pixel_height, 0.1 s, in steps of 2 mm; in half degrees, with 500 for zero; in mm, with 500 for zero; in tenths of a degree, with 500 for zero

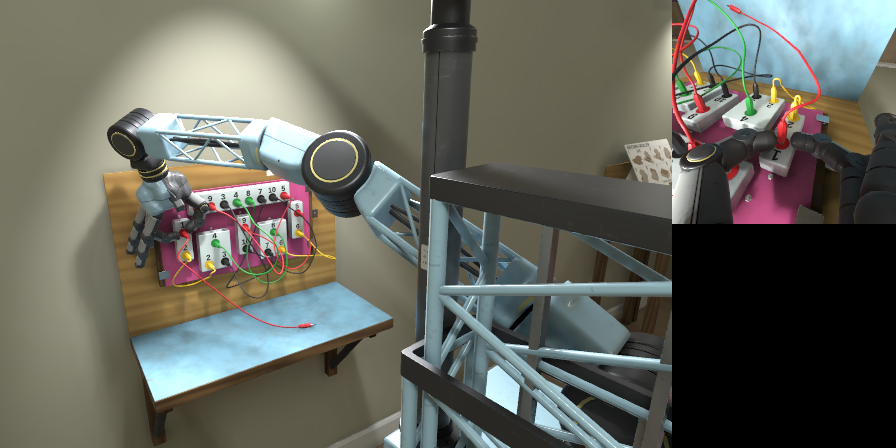R -376 338 1049, 12 91 40, -80 33 -51, 16, tips 0 -21 158, 30 118 163, 0 18 160, -30 120 161. Base. Camera 1342, 0 29 96, 100 1 0

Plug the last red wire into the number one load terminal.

R184234501503498502499t500500500i500506496m500500500r500504497 B500500500
